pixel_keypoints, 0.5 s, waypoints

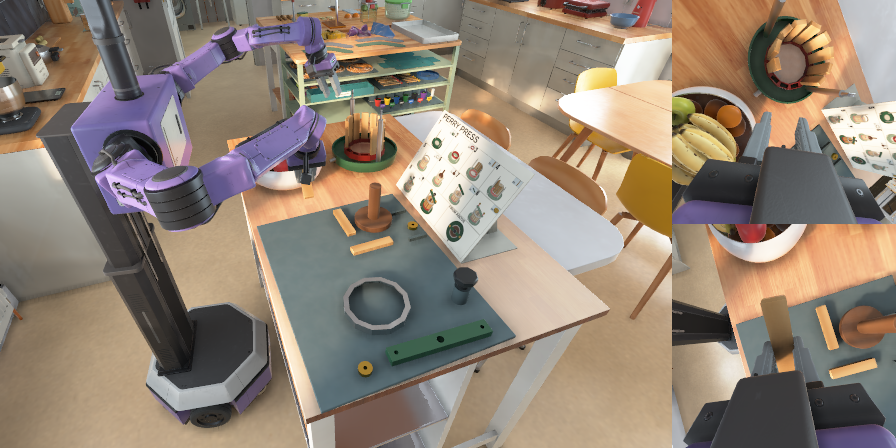R -85 -131 1032, -9 40 91, 97 -17 17, 26. L -12 -449 1292, 35 63 70, 86 8 -50, 34. Base. Camera 1674, -1 -77 -64

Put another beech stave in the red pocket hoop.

R466369597461391597468390592 L462262484486311451477316465 B500500500
